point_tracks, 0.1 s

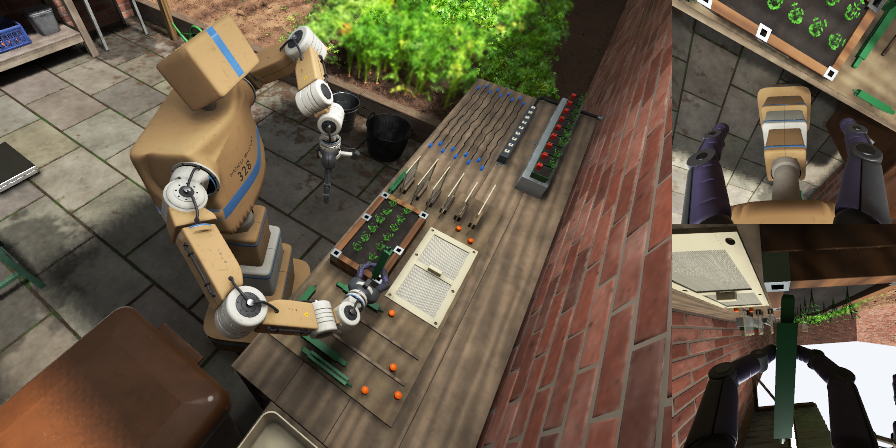R 133 140 1058, 49 -43 76, -82 -53 23, 14, tips 0 -14 144, 0 16 145. L -24 -135 1096, -4 61 79, -8 79 -61, 126, tips 0 75 146, 0 -74 147. Base. Camera 1073, 4 -61 -79
0: (361.5, 290.9, 0.966)
1: (382.7, 271.4, 1.054)
2: (373.4, 265.4, 1.062)
3: (0.000, -0.014, 0.144)
4: (0.000, 0.016, 0.145)
10: (328.7, 151.8, 1.001)
11: (325.3, 197.7, 1.052)
12: (329.8, 165.2, 1.141)
13: (0.000, 0.075, 0.146)
14: (0.000, -0.074, 0.147)
base: (0.000, 0.000, 0.000)

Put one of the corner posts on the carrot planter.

0: (362.6, 290.9, 0.979)
1: (382.9, 269.2, 1.063)
2: (377.3, 265.9, 1.069)
3: (0.000, 0.021, 0.122)
4: (0.000, -0.034, 0.106)
10: (328.6, 151.8, 1.001)
11: (325.2, 197.7, 1.051)
12: (329.7, 165.3, 1.141)
